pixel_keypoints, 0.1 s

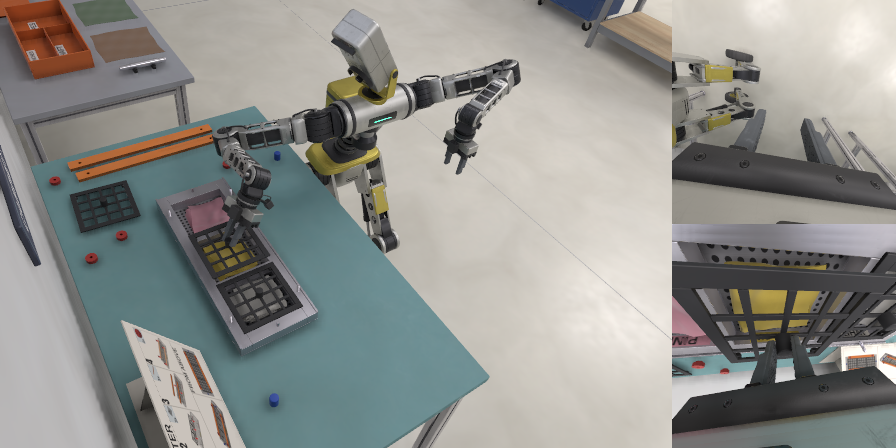R -313 47 1530, -44 86 27, 77 51 -38, 21. L 404 -201 1785, -9 68 73, 54 65 -53, 50. Base. Camera 1267, 9 -68 -73

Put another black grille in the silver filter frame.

R411472503392521501398527506 L625370500
